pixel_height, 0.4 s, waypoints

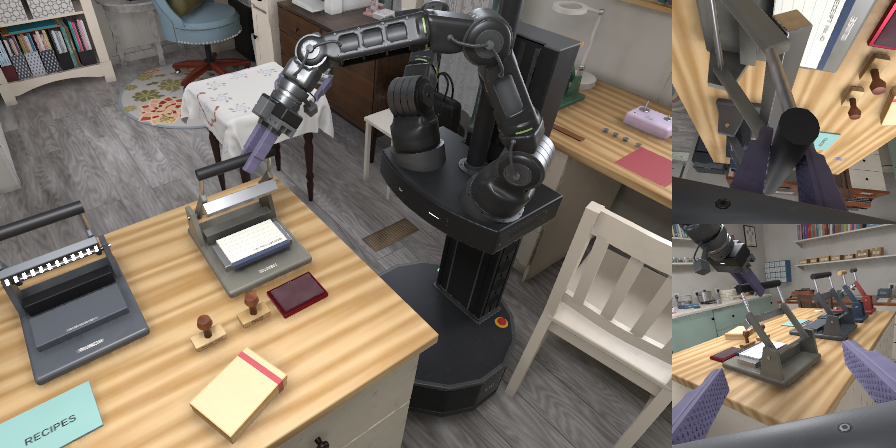R -108 595 1269, -34 7 -94, -93 -14 33, 110. L -186 557 834, -54 71 -45, 55 -10 -83, 24. Camera 798, 0 65 76, 100 0 0

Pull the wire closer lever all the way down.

R296089203500500500500 L244161244497501499520
